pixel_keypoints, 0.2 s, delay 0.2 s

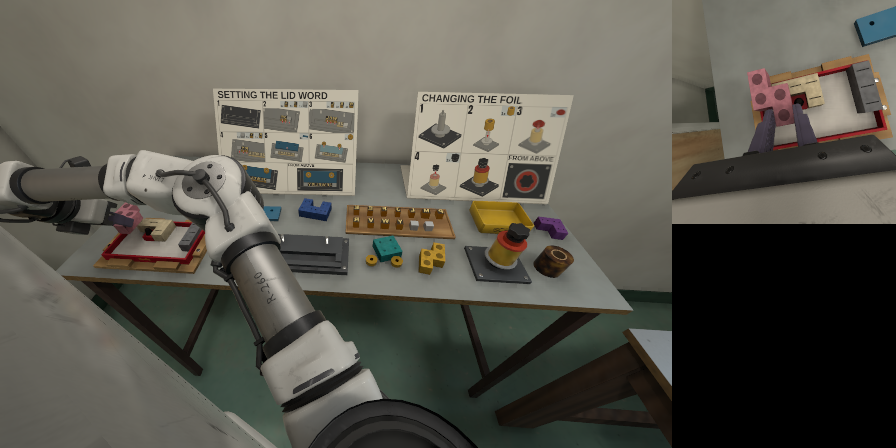R -501 -6 606, 4 22 98, 100 5 -6, 26. Base. Camera 510, 0 -72 -70

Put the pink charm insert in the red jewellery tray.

R231486509277504506293506507 B500500500
